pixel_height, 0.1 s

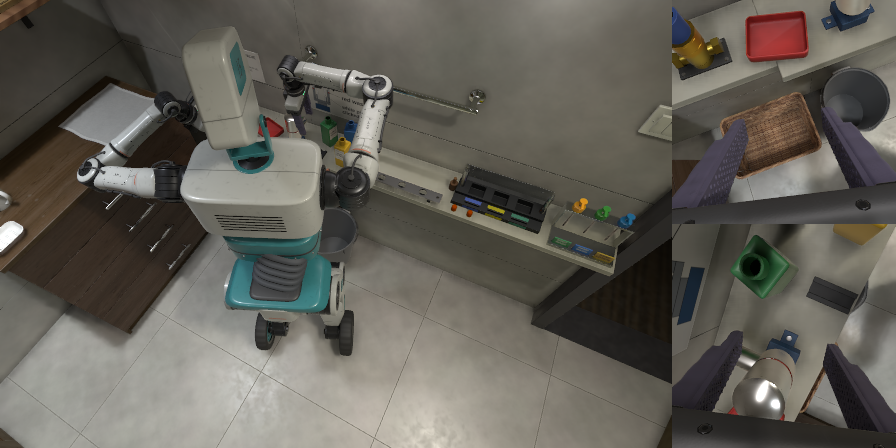R -173 972 1062, 6 99 16, -24 17 -96, 82. L -473 963 1018, 34 85 40, 76 0 -65, 75. Base. Camera 1111, -5 85 53, 100 6 0

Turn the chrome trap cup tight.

R304122153504483497500 L223131149500500500500 B500500500
